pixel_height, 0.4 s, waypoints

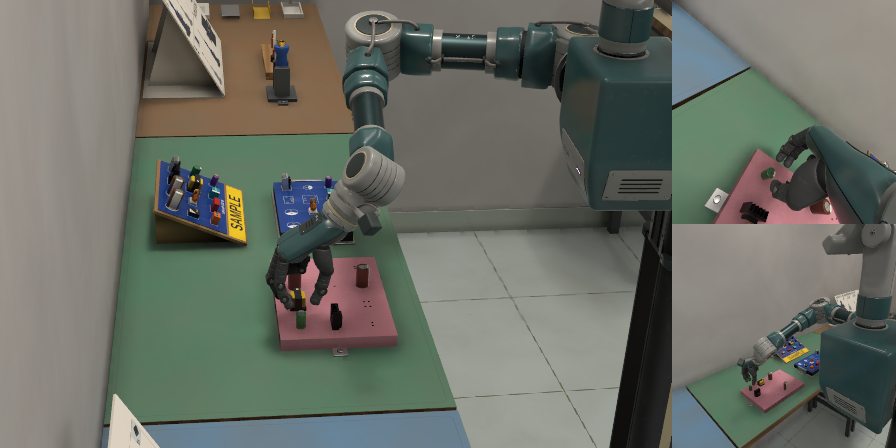R -29 883 1473, 0 100 1, -99 0 -11, 25, tips 15 27 124, 23 67 126, 6 67 125, -10 40 66, -21 39 59. Base. Camera 954, 1 46 89, 100 -3 0

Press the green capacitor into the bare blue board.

R301302063500500500499t500500500i500500500m500500500r500500499l500500500 B500500500
